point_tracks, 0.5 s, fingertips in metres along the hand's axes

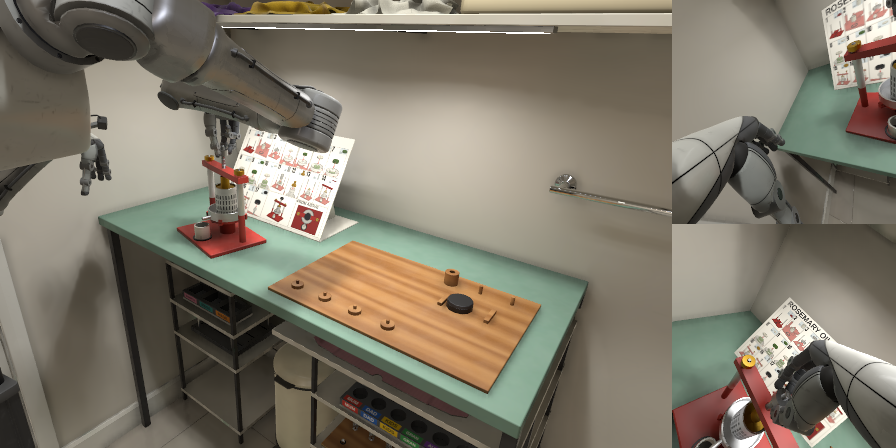R -298 -194 1156, -3 92 38, 35 -35 87, 22, tips 15 31 134, 26 68 135, 7 70 135, -11 43 67. L -582 -101 1073, -3 92 38, 17 38 -91, 104, tips 9 10 133, 25 -112 135, 6 -113 135, -11 -113 131. Base. Camera 1370, 3 -92 -38
0: (217.9, 101.7, 1.111)
1: (216.4, 150.5, 1.138)
2: (225.6, 147.3, 1.175)
3 thumb: (0.015, 0.031, 0.134)
4 index: (0.026, 0.068, 0.135)
5 middle: (0.007, 0.070, 0.135)
6 ring: (-0.011, 0.043, 0.067)
10: (86.7, 131.8, 1.028)
11: (87.0, 189.2, 1.017)
12: (103.6, 174.2, 1.129)
13 thumb: (0.009, 0.010, 0.133)
14 index: (0.025, -0.112, 0.135)
15 middle: (0.006, -0.113, 0.135)
16 ring: (-0.011, -0.113, 0.131)
base: (0.000, 0.000, 0.000)

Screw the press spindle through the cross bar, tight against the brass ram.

0: (218.9, 100.9, 1.109)
1: (225.8, 149.7, 1.140)
2: (218.1, 146.6, 1.169)
3 thumb: (0.016, 0.032, 0.133)
4 index: (0.026, 0.069, 0.135)
5 middle: (0.007, 0.071, 0.134)
10: (87.2, 131.7, 1.027)
11: (87.5, 189.2, 1.016)
12: (104.0, 174.1, 1.129)
base: (0.000, 0.000, 0.001)
